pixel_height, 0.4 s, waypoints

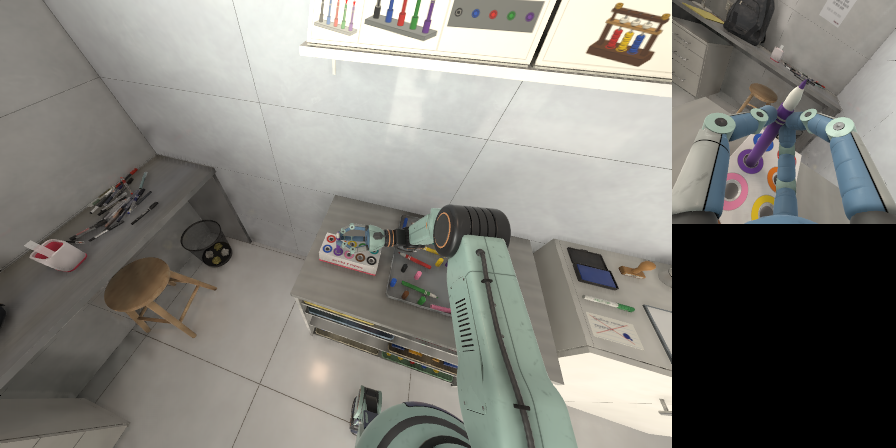R 15 645 431, -100 1 0, 0 1 100, 7, tips 0 -17 146, 6 7 143, -6 7 143. Base. Camera 787, 0 79 61, 100 0 0

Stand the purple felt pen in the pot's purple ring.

R339242112499500483493t500517491i487489490m513489490 B500500500
